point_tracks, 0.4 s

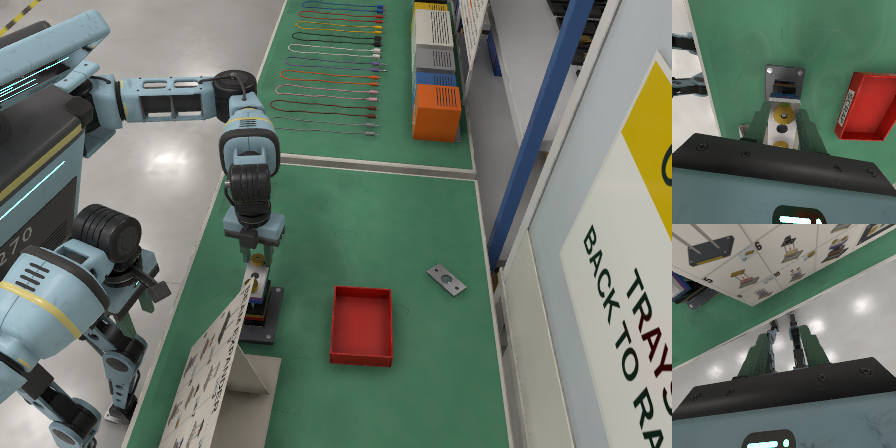R -335 159 946, -4 70 71, -34 66 -67, 44. L -164 71 1169, -4 70 71, 97 19 -14, 37. Base. Camera 1041, 4 -71 -71
0: (120.7, 271.6, 0.861)
1: (147.8, 303.0, 0.968)
2: (126.2, 332.0, 0.925)
10: (252.8, 216.2, 1.084)
11: (269.7, 259.8, 1.165)
12: (243.7, 254.4, 1.173)
base: (0.000, 0.000, 0.000)

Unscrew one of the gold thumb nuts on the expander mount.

0: (120.6, 271.6, 0.861)
1: (147.7, 303.0, 0.968)
2: (126.0, 332.0, 0.925)
10: (253.1, 215.5, 1.085)
11: (260.4, 266.7, 1.150)
12: (252.9, 247.5, 1.187)
